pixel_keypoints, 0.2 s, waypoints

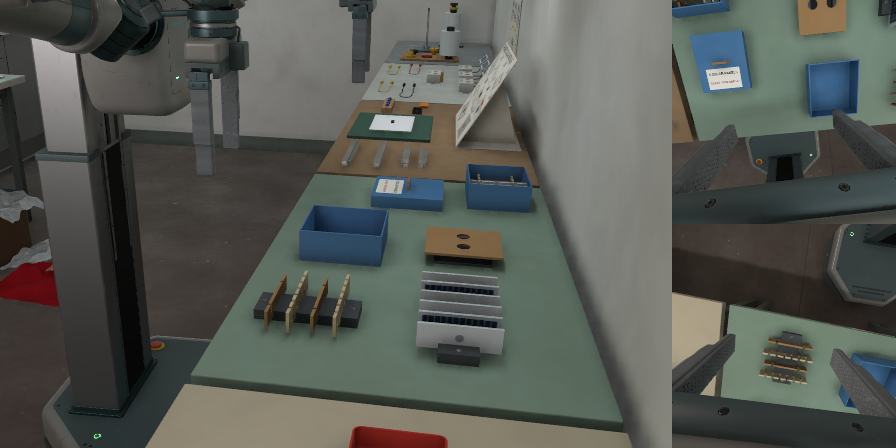R -170 -105 1000, -2 93 37, 11 -37 92, 128. L 50 -306 1369, -1 93 37, -11 37 -92, 128. Base. Camera 557, 2 -93 -38

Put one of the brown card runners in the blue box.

R380271498369417498396375498 L526178497521281498527263498 B506467489
